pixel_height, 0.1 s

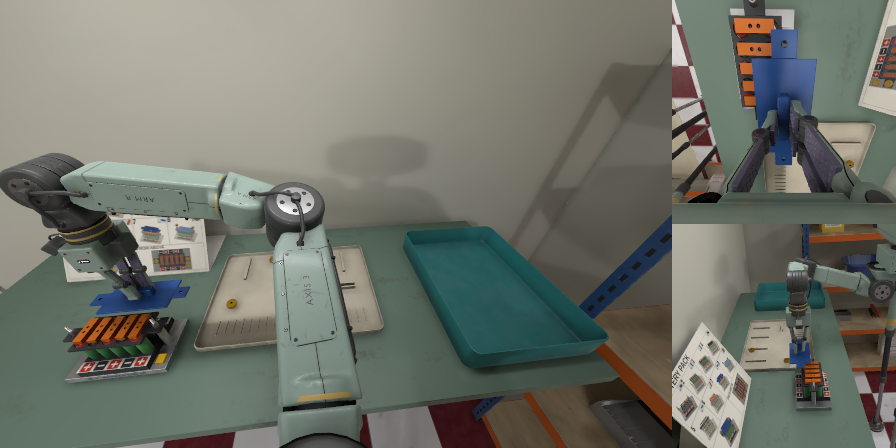R -425 394 316, 0 100 0, -11 0 99, 13. Base. Camera 561, 0 58 81, 100 0 0

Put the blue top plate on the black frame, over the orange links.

R103300171500500501487
